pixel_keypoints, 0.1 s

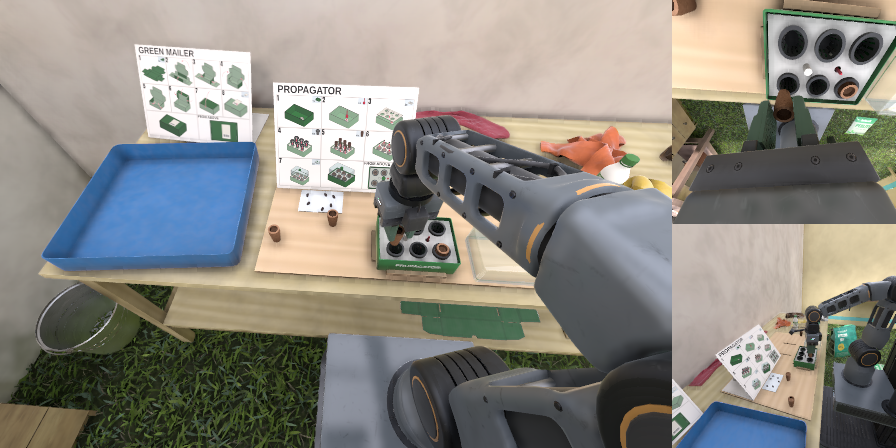R 116 8 526, 0 59 81, 98 -15 12, 24. Base. Camera 553, 0 -59 -81

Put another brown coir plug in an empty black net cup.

R600440501572509504591506499 B500500500
